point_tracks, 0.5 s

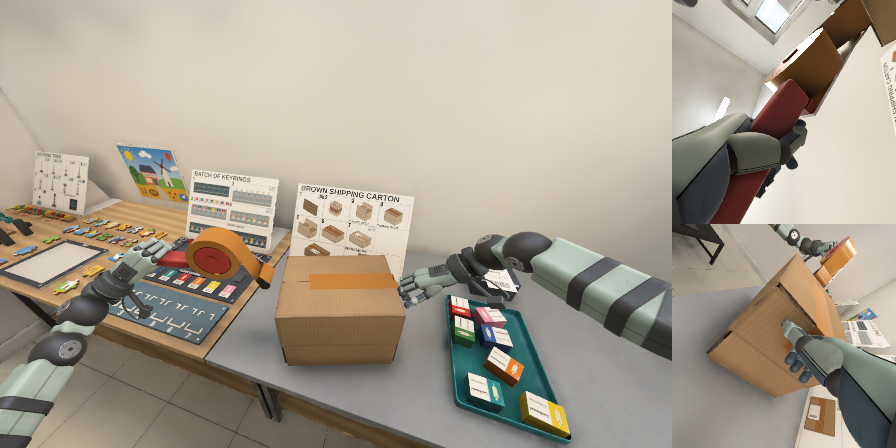R 201 191 540, -10 84 54, -97 -19 12, 0, tips 54 80 67, 19 68 88, 4 71 93, -11 66 89. L -381 41 526, 31 -60 74, -66 42 62, 0, tips 49 -52 87, 17 -29 91, 3 -21 66, -7 -17 63. Base. Head 17 32. Camera 587, 0 -85 -53
0: (435.2, 265.6, 0.475)
1: (422.5, 303.0, 0.539)
2: (414.1, 301.1, 0.542)
3: (0.054, 0.080, 0.067)
4: (0.019, 0.068, 0.088)
5: (0.004, 0.071, 0.093)
6: (-0.011, 0.066, 0.089)
10: (120.4, 280.6, 0.437)
11: (171.7, 242.0, 0.532)
12: (173.6, 238.8, 0.520)
13: (0.049, -0.052, 0.087)
14: (0.017, -0.029, 0.091)
15: (0.003, -0.021, 0.066)
16: (-0.007, -0.017, 0.063)
base: (0.000, 0.000, 0.000)
head: (0.304, 0.558)

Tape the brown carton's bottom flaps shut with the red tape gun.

0: (440.0, 246.1, 0.443)
1: (425.3, 288.0, 0.508)
2: (416.3, 286.0, 0.510)
4: (0.019, 0.067, 0.088)
6: (-0.011, 0.065, 0.089)
10: (95.7, 229.2, 0.365)
11: (162.0, 199.2, 0.465)
12: (166.4, 196.3, 0.455)
13: (0.043, -0.063, 0.080)
14: (0.017, -0.027, 0.089)
15: (0.004, -0.020, 0.061)
16: (-0.006, -0.016, 0.058)
head: (0.303, 0.559)
